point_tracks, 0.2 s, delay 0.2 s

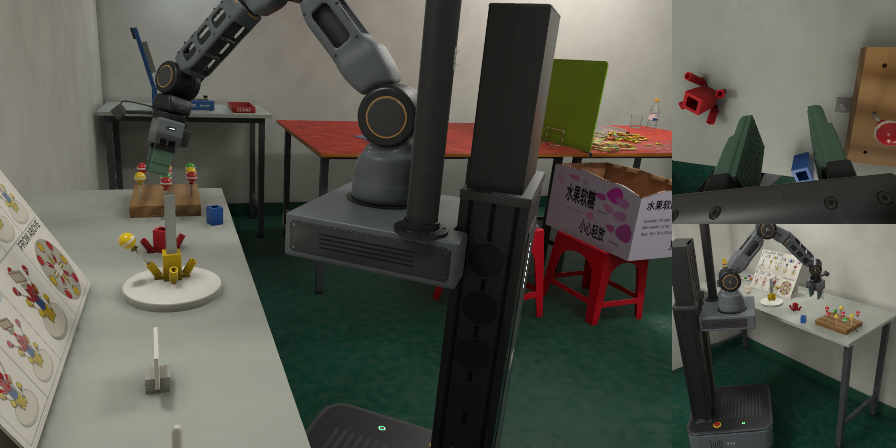R -382 -120 1193, -25 97 5, -45 -17 88, 41. Base. Camera 394, 5 -95 -30
0: (169.6, 111.8, 1.187)
1: (158.8, 167.8, 1.167)
2: (154.0, 165.6, 1.220)
base: (0.000, 0.000, 0.000)

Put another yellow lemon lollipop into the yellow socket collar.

0: (194.1, 106.5, 1.300)
1: (175.3, 155.6, 1.284)
2: (173.3, 152.1, 1.339)
